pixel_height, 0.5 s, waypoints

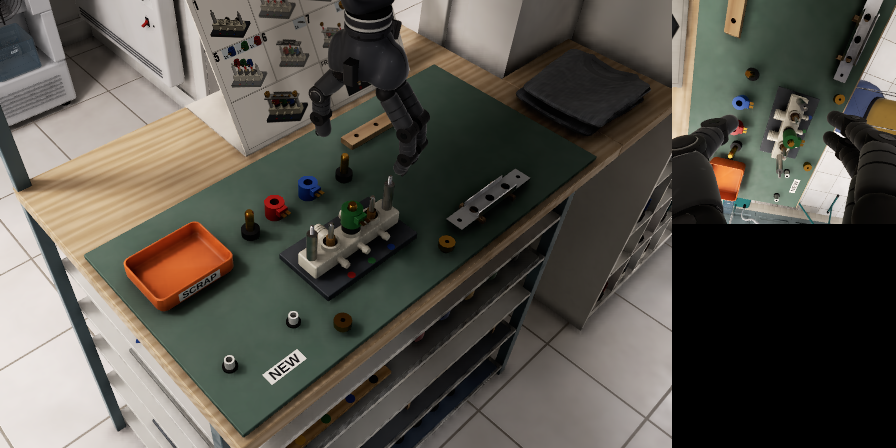R 65 617 761, 5 100 -1, 84 -5 -54, 117, tips 0 -73 177, 15 66 178, -15 66 178. Base. Camera 785, 3 72 69, 100 -4 0

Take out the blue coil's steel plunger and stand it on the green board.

R372177136503472501463t500516500i500477495m500477495 B500500500
